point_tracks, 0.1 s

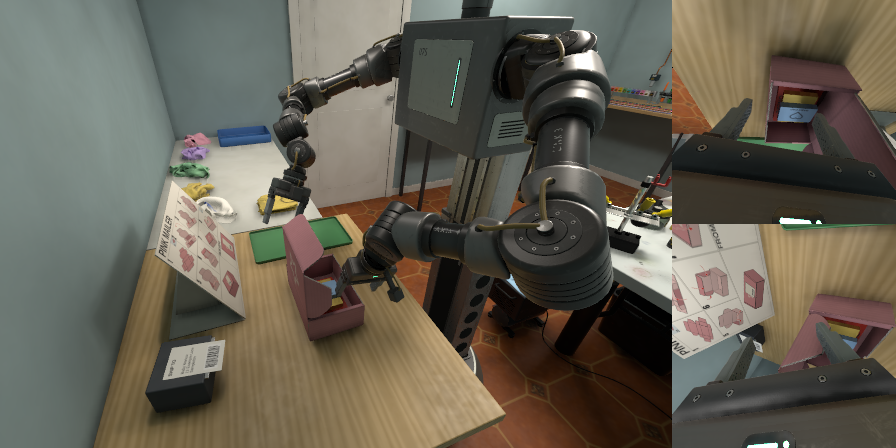R -160 -3 895, -29 96 4, 76 21 62, 85. L 52 160 765, -25 60 76, -94 5 -35, 85. Base. Camera 667, 0 -85 -53
0: (291.8, 182.5, 0.890)
1: (263.8, 218.1, 0.862)
2: (295.3, 225.6, 0.927)
10: (372.2, 262.9, 0.674)
11: (336.0, 289.8, 0.747)
12: (374.4, 284.8, 0.783)
base: (0.000, 0.000, 0.000)

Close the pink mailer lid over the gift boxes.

0: (292.0, 182.6, 0.889)
1: (263.9, 218.2, 0.862)
2: (295.4, 225.8, 0.926)
10: (383.7, 269.1, 0.618)
11: (336.0, 295.5, 0.677)
12: (376.3, 298.3, 0.719)
